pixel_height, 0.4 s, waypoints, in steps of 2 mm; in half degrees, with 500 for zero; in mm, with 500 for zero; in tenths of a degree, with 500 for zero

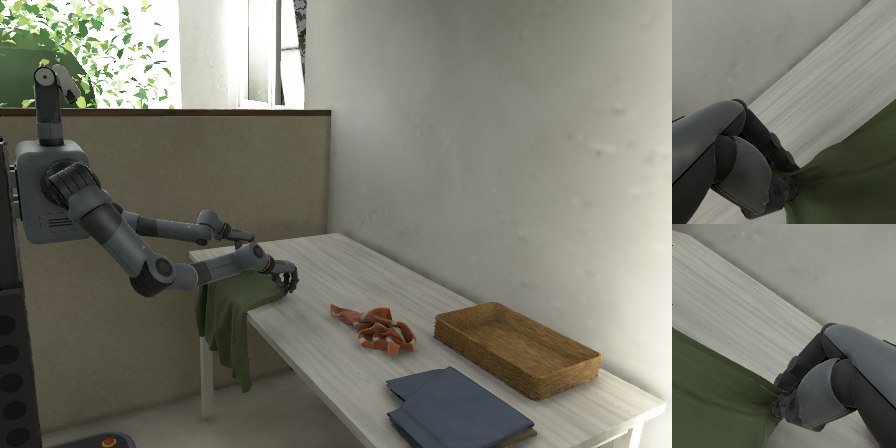R -141 700 1721, 17 94 29, 77 -31 56, 0, tips 15 39 124, 24 51 125, 6 53 125, -13 47 121. L -303 698 2000, 28 95 13, -86 31 -41, 0, tips 15 -34 122, 24 -49 124, 6 -49 125, -13 -47 121. Base. Camera 1548, 1 27 96, 100 -4 0

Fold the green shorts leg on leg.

R285285424500500500501t508539479i498475487m500487493r500500500 L250256425500500500501t506465483i498523487m500512493r500500500 B500500500
